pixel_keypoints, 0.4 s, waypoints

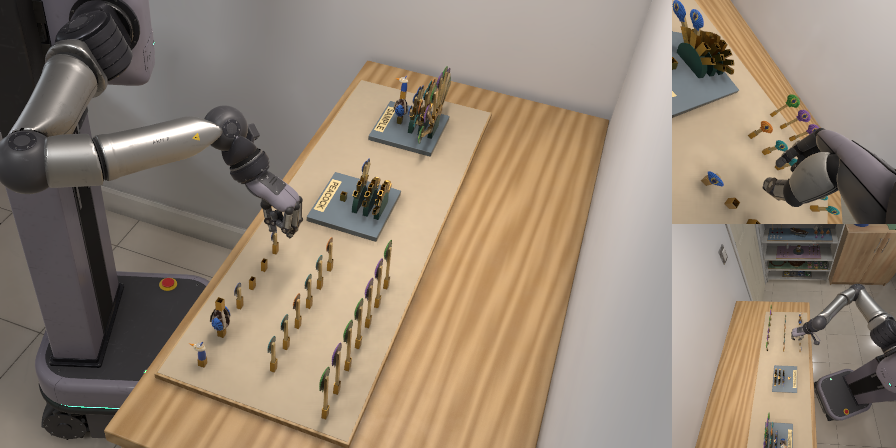R -91 8 1337, -7 77 63, 92 30 -26, 9, tips 13 24 105, 13 55 106, 6 37 62, -8 34 55. Base. Camera 1015, 6 -74 -67

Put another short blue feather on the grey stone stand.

R405484463398562469417573467t500500500i500500500m500500500r500500500 B500500500
